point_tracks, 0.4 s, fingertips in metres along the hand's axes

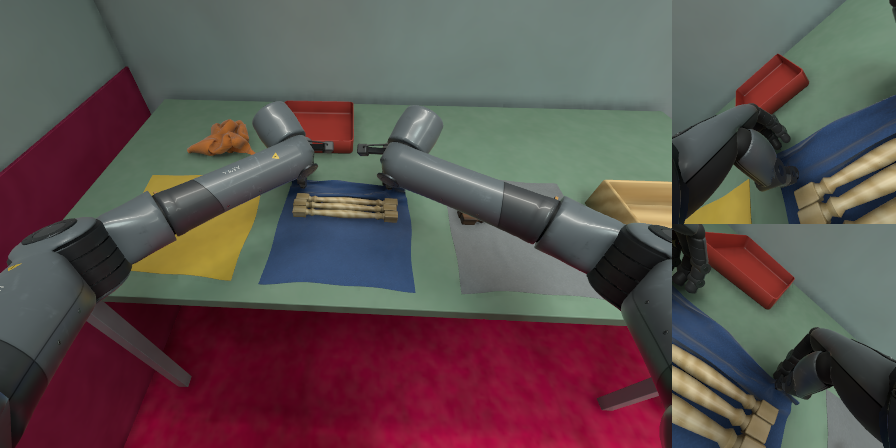R 125 -102 744, 0 68 74, 6 -73 68, 0, tips 15 39 124, 24 49 124, 6 50 125, -13 48 121. L -77 -120 768, 2 66 75, -6 75 -66, 37, tips 16 -20 123, 26 -73 125, 6 -73 125, -15 -73 121. Base. Head 0 49. Camera 537, 0 -66 -75
0: (394.9, 135.9, 0.656)
1: (387.9, 183.1, 0.738)
2: (387.5, 177.7, 0.751)
3 thumb: (0.015, 0.039, 0.124)
4 index: (0.024, 0.049, 0.124)
5 middle: (0.006, 0.050, 0.125)
6 ring: (-0.013, 0.048, 0.121)
10: (298.7, 131.1, 0.678)
11: (302.3, 182.0, 0.749)
12: (305.2, 167.0, 0.787)
13 thumb: (0.016, -0.020, 0.123)
14 index: (0.026, -0.073, 0.125)
15 middle: (0.006, -0.073, 0.125)
16 ring: (-0.015, -0.073, 0.121)
base: (0.000, 0.000, 0.000)
head: (0.002, 0.849)

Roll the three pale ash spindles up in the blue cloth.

0: (394.9, 135.9, 0.656)
1: (387.9, 183.1, 0.738)
2: (387.4, 177.7, 0.751)
3 thumb: (0.023, 0.079, 0.103)
4 index: (0.022, 0.028, 0.113)
5 middle: (0.006, 0.038, 0.118)
10: (299.1, 135.8, 0.688)
11: (302.6, 185.4, 0.759)
12: (305.4, 170.6, 0.796)
head: (0.003, 0.848)
